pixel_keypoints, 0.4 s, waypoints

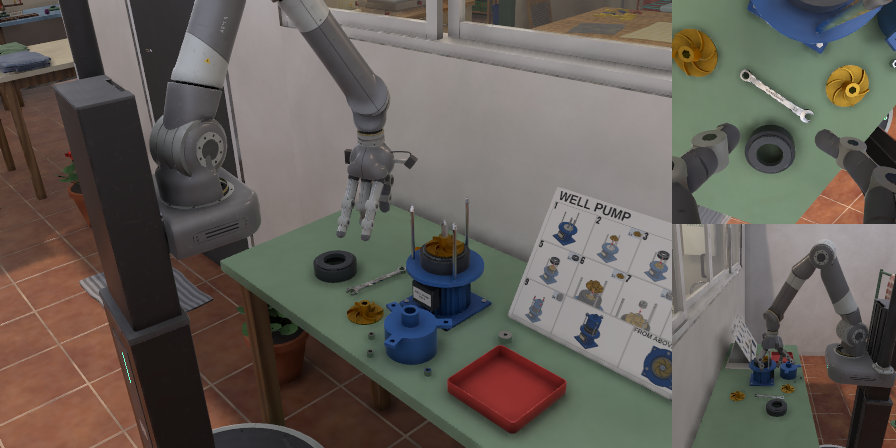R 91 -24 1569, 8 89 46, -44 44 -78, 72, tips 0 -55 176, 30 125 157, 0 40 178, -30 120 161. Camera 891, -8 -89 -45

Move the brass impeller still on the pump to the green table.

R568387451577454447564471459t500517500i500500500m500489500r500504496
